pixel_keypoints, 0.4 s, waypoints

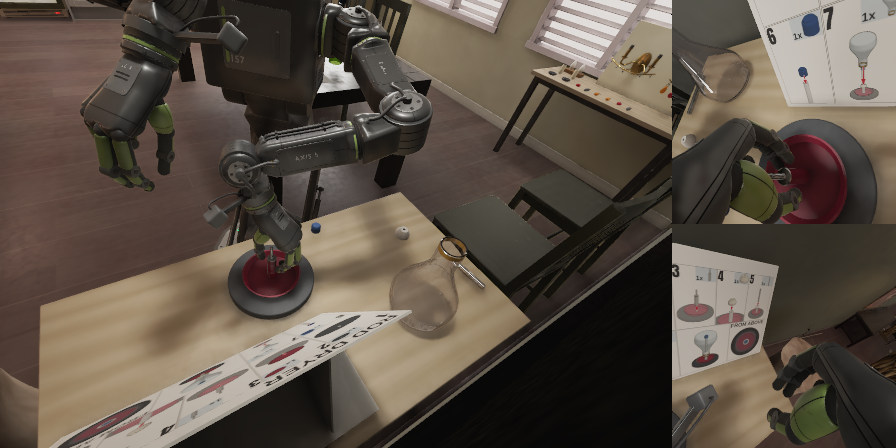R -249 -69 425, -14 68 72, -42 62 -67, 19, tips 15 30 124, 24 64 125, 6 64 125, -10 40 66, -21 39 59. L -134 75 654, -33 61 72, -89 -46 -3, 28, tips 15 -25 124, 24 -68 125, 7 -69 125, -10 -40 66, -22 -39 59. Base. Camera 1379, 13 -69 -71

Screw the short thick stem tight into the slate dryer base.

R286292500329411503303436496t499500500i500500500m500499500r500500500l501500500 L448497508427549495443555505t500495500i500506500m500508500r500500499l501500500 B500500500
